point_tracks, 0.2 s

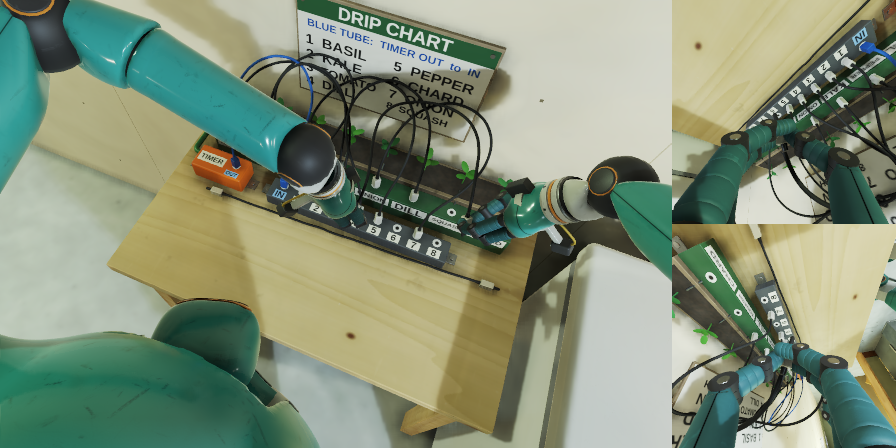R 222 -4 717, -44 16 88, -61 67 -43, 0, tips 0 -9 144, 12 -2 143, -12 14 147. L 21 -28 740, 25 22 94, -36 -88 30, 0, tips 0 8 144, 12 4 141, -12 -14 147. Base. Camera 1567, 3 -48 -88
0: (536.3, 206.0, 0.611)
1: (476.4, 216.3, 0.722)
2: (470.5, 224.7, 0.713)
3: (0.000, -0.009, 0.144)
4: (0.012, -0.002, 0.143)
5: (-0.012, 0.014, 0.147)
10: (328.7, 184.2, 0.627)
11: (345.3, 200.9, 0.743)
12: (349.8, 211.5, 0.737)
13: (0.000, 0.008, 0.144)
14: (0.012, 0.004, 0.141)
15: (-0.012, -0.014, 0.147)
base: (0.000, 0.000, 0.000)

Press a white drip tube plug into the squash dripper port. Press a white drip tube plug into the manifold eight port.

0: (540.9, 196.0, 0.625)
1: (479.9, 201.8, 0.735)
2: (473.7, 209.8, 0.727)
3: (0.000, 0.001, 0.140)
4: (0.012, -0.004, 0.141)
5: (-0.012, -0.006, 0.138)
10: (366.9, 197.5, 0.630)
11: (381.5, 207.4, 0.746)
12: (387.0, 217.7, 0.740)
13: (0.000, -0.018, 0.129)
14: (0.012, 0.015, 0.134)
15: (-0.012, 0.019, 0.129)
